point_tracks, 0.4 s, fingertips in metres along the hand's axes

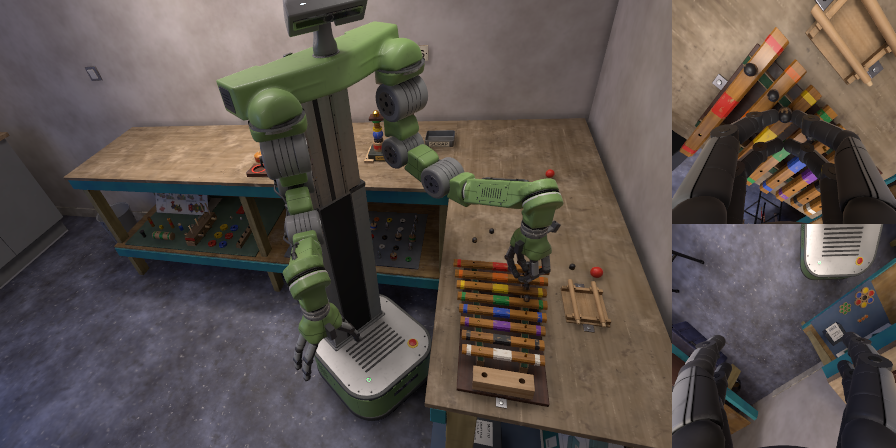R -18 297 939, 15 77 62, 79 -48 39, 126, tips 18 -74 147, 18 74 147, -18 74 147, -18 -74 147. L 501 132 1066, 15 76 63, 45 52 -73, 11, tips 18 14 146, 18 -13 146, -18 -8 144, -18 7 144. Base. Camera 955, -15 -77 -62
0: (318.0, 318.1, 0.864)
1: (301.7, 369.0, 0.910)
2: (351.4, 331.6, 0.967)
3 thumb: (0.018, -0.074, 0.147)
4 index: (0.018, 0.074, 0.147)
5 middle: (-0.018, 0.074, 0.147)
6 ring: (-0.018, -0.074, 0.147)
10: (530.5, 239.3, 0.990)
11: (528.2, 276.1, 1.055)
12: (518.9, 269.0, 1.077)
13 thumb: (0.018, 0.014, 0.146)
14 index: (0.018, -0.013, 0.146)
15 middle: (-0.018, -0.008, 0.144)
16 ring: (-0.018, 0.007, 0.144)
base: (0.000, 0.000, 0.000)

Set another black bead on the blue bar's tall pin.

0: (317.9, 318.2, 0.864)
1: (301.6, 369.2, 0.910)
2: (351.3, 331.7, 0.967)
10: (527.7, 263.1, 0.933)
11: (523.0, 299.5, 1.000)
12: (518.0, 293.9, 1.016)
13 thumb: (0.018, 0.009, 0.145)
14 index: (0.018, -0.005, 0.143)
15 middle: (-0.018, -0.007, 0.144)
